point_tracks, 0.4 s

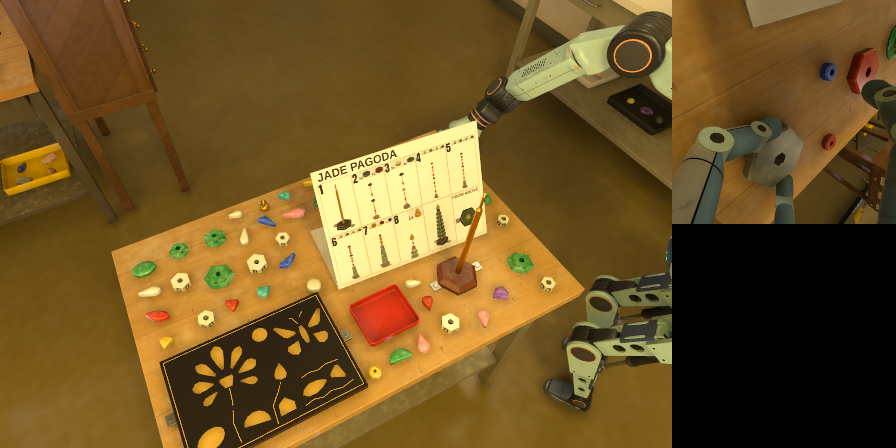R 295 -188 1408, -58 60 55, -77 -62 -14, 84, tips 0 -11 146, 66 39 147, -54 32 149. Base. Camera 1029, -2 -61 -79
0: (466.5, 129.2, 1.343)
1: (449.6, 169.7, 1.416)
2: (423.0, 146.9, 1.401)
3: (0.000, -0.011, 0.146)
4: (0.066, 0.039, 0.147)
5: (-0.054, 0.032, 0.149)
base: (0.000, 0.000, 0.000)

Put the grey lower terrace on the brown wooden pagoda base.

0: (466.9, 126.5, 1.335)
1: (448.0, 165.8, 1.408)
2: (425.1, 146.1, 1.395)
3: (0.000, -0.005, 0.144)
4: (0.067, 0.039, 0.147)
5: (-0.040, 0.022, 0.150)
